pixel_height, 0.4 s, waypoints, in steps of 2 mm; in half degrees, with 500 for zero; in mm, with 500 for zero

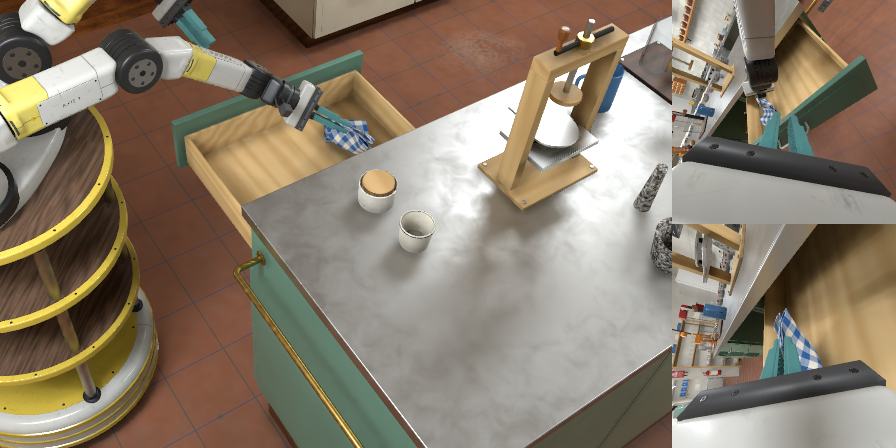R 100 1356 1450, 88 47 -7, -44 75 -49, 5. L -251 1234 1601, 68 53 -50, -60 80 3, 16. Camera 2163, 4 77 64, 100 -6 0

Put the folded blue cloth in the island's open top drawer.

R332152379518511504495
